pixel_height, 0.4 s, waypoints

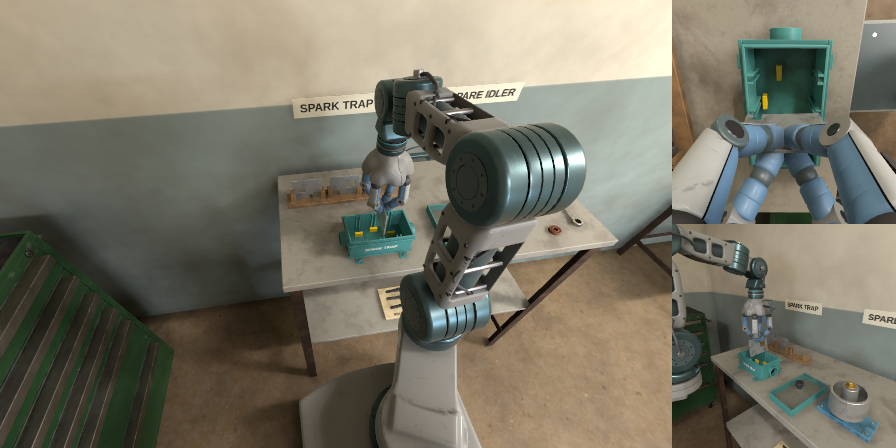R 113 507 516, 1 100 0, -58 1 -81, 4, tips 0 -11 156, 11 0 157, 0 12 157, -12 0 156. Base. Camera 650, 0 75 66, 100 0 0

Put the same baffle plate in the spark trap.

R381205137499501500496t500526482i464500471m500463470r535500472 B500500500
